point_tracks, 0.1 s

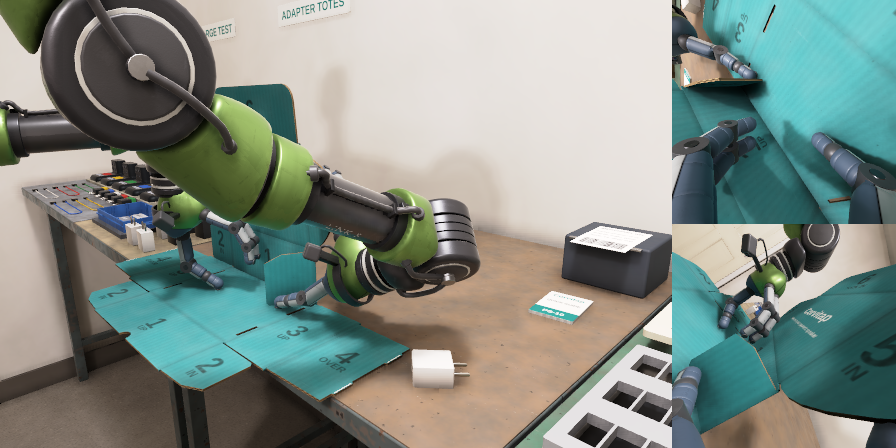R -50 23 691, -62 -28 73, 35 -93 -6, 126, tips 0 -94 133, 12 102 129, -12 102 129. L -163 68 757, 63 77 11, -76 58 31, 60, tips 0 39 145, 12 -38 146, -12 -38 146. Base. Camera 299, -3 -97 -26
0: (354.5, 268.4, 0.603)
1: (282.1, 286.1, 0.695)
2: (317.8, 191.0, 0.686)
3: (0.000, -0.094, 0.133)
4: (0.012, 0.102, 0.129)
5: (-0.012, 0.102, 0.129)
10: (180.5, 206.9, 0.744)
11: (213.9, 279.8, 0.769)
12: (249.1, 251.9, 0.744)
13: (0.000, 0.039, 0.145)
14: (0.012, -0.038, 0.146)
15: (-0.012, -0.038, 0.146)
base: (0.000, 0.000, 0.000)

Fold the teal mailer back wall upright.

0: (352.5, 273.2, 0.606)
1: (282.3, 289.0, 0.701)
2: (316.1, 194.3, 0.687)
3: (0.000, -0.110, 0.117)
4: (0.012, 0.104, 0.128)
5: (-0.012, 0.103, 0.128)
10: (178.5, 213.2, 0.744)
11: (207.2, 289.8, 0.771)
12: (252.1, 254.2, 0.741)
13: (0.000, 0.061, 0.144)
14: (0.012, -0.039, 0.146)
15: (-0.012, -0.039, 0.146)
